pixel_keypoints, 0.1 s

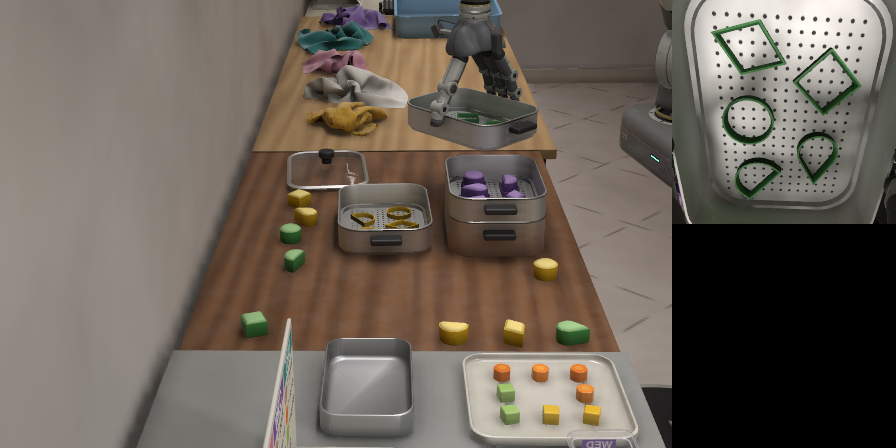R 265 -229 2073, 2 92 39, 75 -27 60, 152, tips 0 -96 173, 30 96 175, 0 96 175, -30 96 175. Base. Camera 788, -2 -92 -39

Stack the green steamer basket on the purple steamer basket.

R641238483602342487673319478t500522508i500488505m500488505r500486505 B500500500
